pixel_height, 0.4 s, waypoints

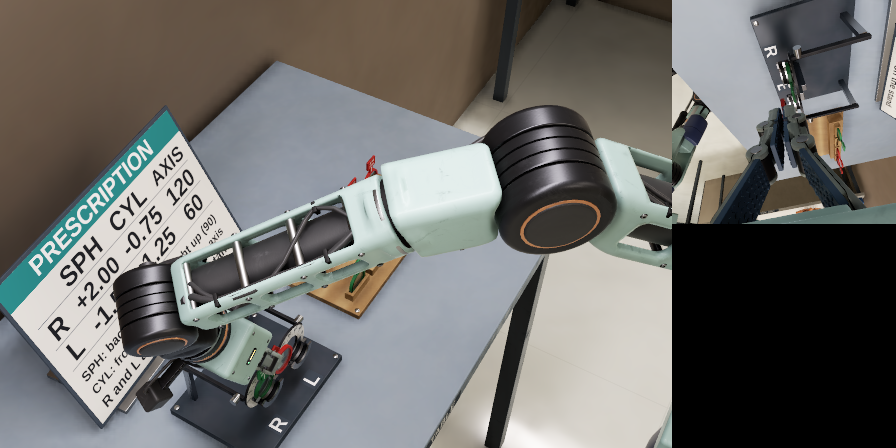R -98 878 596, 25 88 41, -85 0 52, 2. Base. Camera 1044, -1 74 68, 100 2 0

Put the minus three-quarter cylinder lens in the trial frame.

R248383145502500499498 B500500500
